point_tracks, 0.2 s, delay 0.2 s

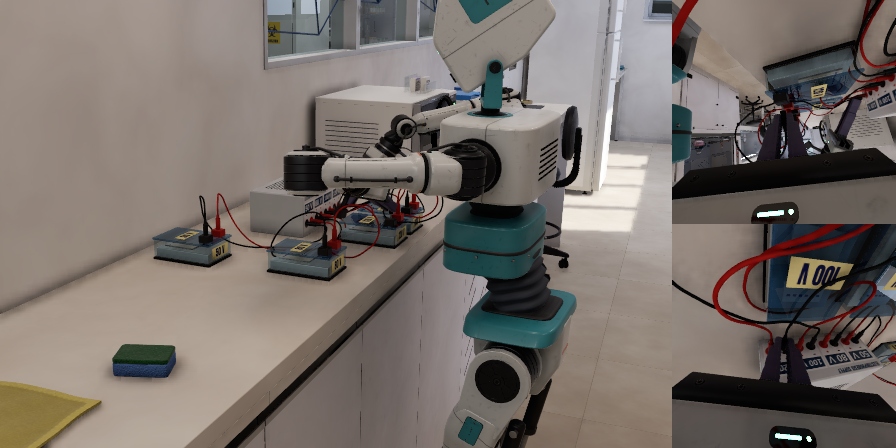R 42 -68 2338, -57 80 17, -36 -6 -93, 10. L 136 -46 2077, 47 29 83, -83 -16 53, 10. Base. Camera 1538, 1 -96 -27
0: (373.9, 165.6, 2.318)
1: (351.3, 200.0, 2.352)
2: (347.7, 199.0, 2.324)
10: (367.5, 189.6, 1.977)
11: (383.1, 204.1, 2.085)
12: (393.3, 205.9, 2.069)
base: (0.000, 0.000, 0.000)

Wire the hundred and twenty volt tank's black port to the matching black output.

0: (370.1, 170.1, 2.317)
1: (347.1, 204.3, 2.347)
2: (344.6, 203.7, 2.328)
10: (366.8, 199.8, 1.982)
11: (383.8, 215.1, 2.086)
12: (390.7, 216.3, 2.075)
